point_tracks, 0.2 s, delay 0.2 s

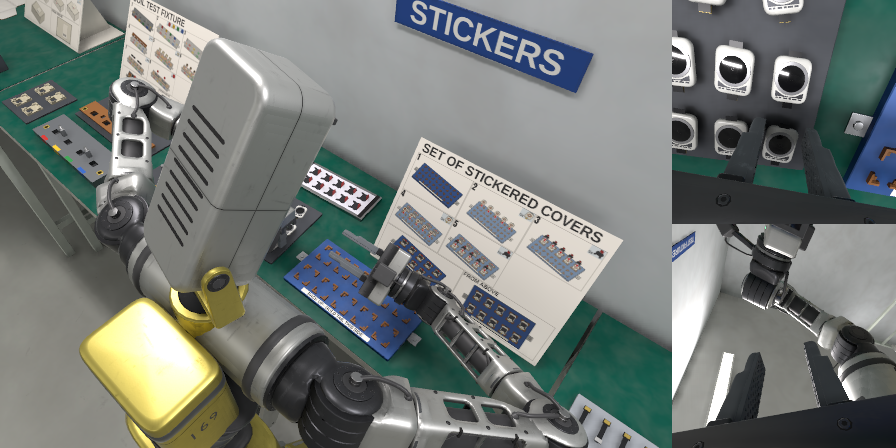R 11 41 893, -84 -54 9, -54 84 4, 38. L -144 31 1113, 0 65 76, 75 50 -43, 35. Base. Camera 899, 0 -65 -76
0: (394.4, 279.3, 0.882)
1: (349.1, 231.9, 0.892)
2: (332.8, 257.5, 0.894)
10: (268.7, 201.7, 1.022)
11: (282.4, 242.1, 1.102)
12: (266.3, 230.3, 1.125)
base: (0.000, 0.000, 0.000)

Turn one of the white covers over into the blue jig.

0: (394.2, 279.4, 0.883)
1: (348.9, 232.0, 0.892)
2: (332.6, 257.6, 0.895)
10: (269.0, 202.9, 1.026)
11: (281.4, 242.2, 1.108)
12: (267.7, 232.2, 1.128)
